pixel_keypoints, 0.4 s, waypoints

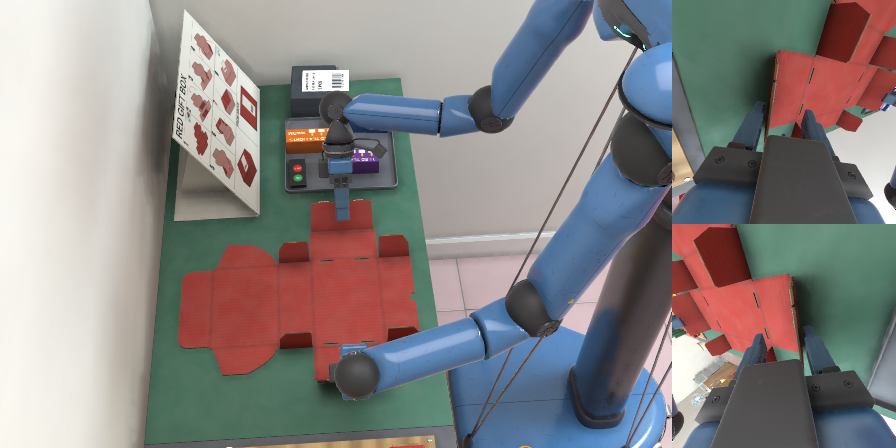R 13 -29 1927, 5 95 30, -3 -30 95, 55. L 33 273 1677, -1 11 99, -5 -99 11, 55. Base. Camera 1529, -3 -64 -77

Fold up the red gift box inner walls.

R502418506506505506504489506 L517719519514686517516745517 B500500500
